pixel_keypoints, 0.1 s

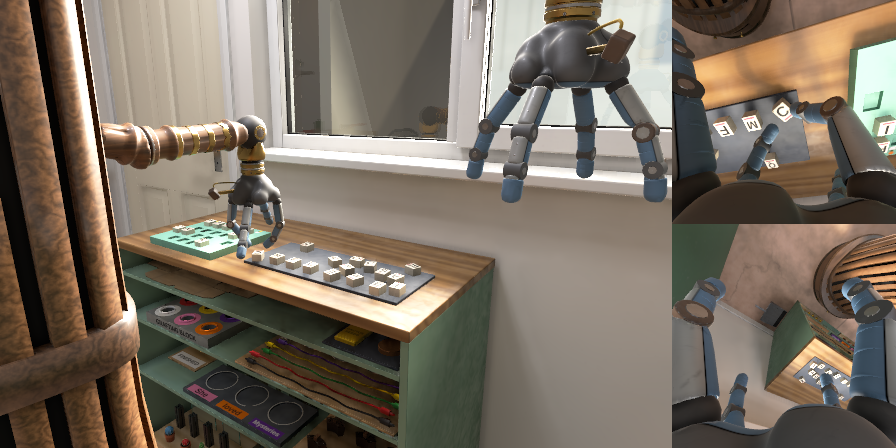R 275 -60 582, 1 96 26, -69 -18 70, 195, tips 0 -110 179, 109 0 179, 0 109 179, -109 0 179. L -207 46 1207, 2 96 26, -100 -1 9, 31, tips 0 25 179, 143 0 160, 0 -25 179, -146 0 157. Base. Camera 419, -1 -96 -26

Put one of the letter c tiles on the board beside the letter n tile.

L418464503413529502429530503t500500499i504500496m500500500r500500500 B500500500
